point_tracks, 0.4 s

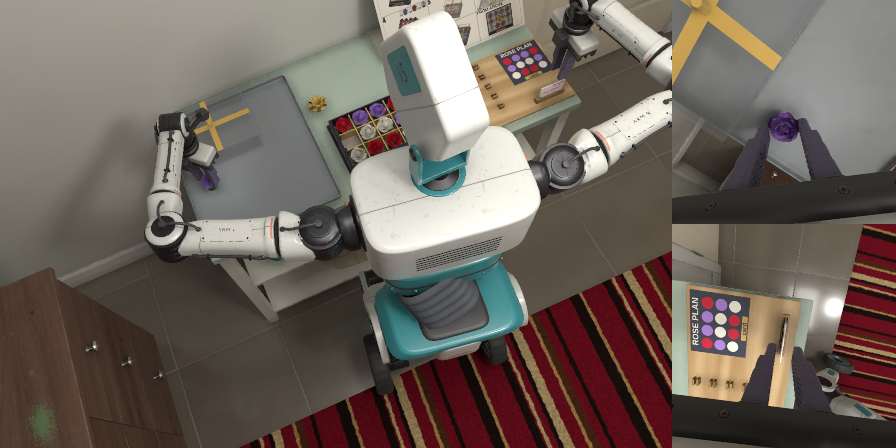R 573 -395 1558, 10 39 92, 38 83 -40, 22. L -347 -124 1634, 11 39 91, 92 30 -24, 40. Base. Camera 1461, -11 -39 -92
0: (570.3, 37.7, 1.448)
1: (554.1, 62.9, 1.566)
2: (562.9, 75.0, 1.549)
10: (191.7, 155.0, 1.524)
11: (215.9, 180.2, 1.627)
12: (196.5, 173.9, 1.641)
base: (0.000, 0.000, 0.000)

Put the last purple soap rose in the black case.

10: (189.6, 151.2, 1.507)
11: (213.5, 176.7, 1.610)
12: (195.3, 170.7, 1.623)
